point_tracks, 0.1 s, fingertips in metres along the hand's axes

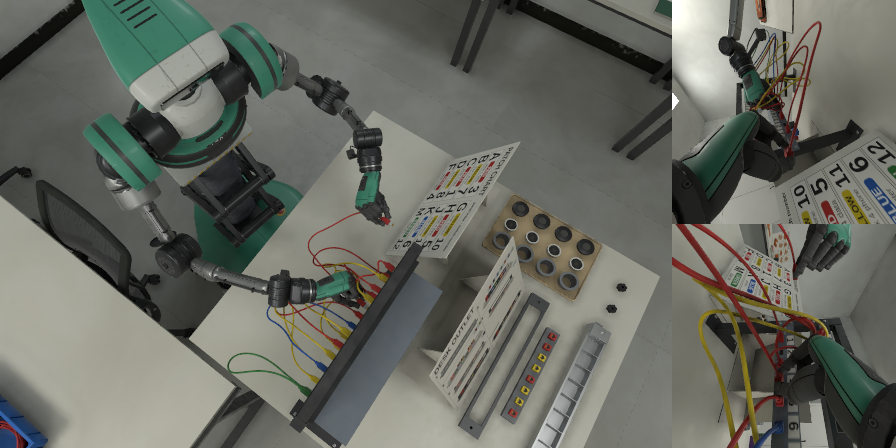R 61 199 1119, 68 61 41, 68 -74 -3, 3, tips 13 33 125, 16 57 126, 6 45 63, -10 43 56, -22 42 51. L 130 -14 1161, 63 70 35, 65 -72 27, 3, tips 15 -34 124, 16 -58 126, 7 -45 62, -10 -43 56, -22 -42 51. Base. Camera 1310, 0 -36 -93
0: (326.7, 273.2, 1.070)
1: (355.1, 301.9, 1.120)
2: (361.0, 295.6, 1.119)
3 thumb: (0.013, 0.033, 0.125)
4 index: (0.016, 0.057, 0.126)
5 middle: (0.006, 0.045, 0.063)
6 ring: (-0.010, 0.043, 0.056)
7 little: (-0.022, 0.042, 0.051)
10: (355.9, 186.0, 1.120)
11: (385.4, 215.1, 1.164)
12: (380.3, 221.0, 1.158)
13 thumb: (0.015, -0.034, 0.124)
14 index: (0.016, -0.058, 0.126)
15 middle: (0.007, -0.045, 0.062)
16 ring: (-0.010, -0.043, 0.056)
17 little: (-0.022, -0.042, 0.051)
base: (0.000, 0.000, 0.000)

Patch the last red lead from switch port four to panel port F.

0: (327.8, 272.9, 1.068)
1: (355.9, 301.6, 1.119)
2: (361.0, 296.0, 1.119)
3 thumb: (0.016, 0.045, 0.122)
4 index: (0.018, 0.046, 0.123)
7 little: (-0.021, 0.042, 0.051)
10: (355.9, 186.0, 1.119)
11: (385.1, 215.4, 1.164)
12: (380.6, 220.6, 1.158)
13 thumb: (0.016, -0.043, 0.121)
14 index: (0.017, -0.049, 0.123)
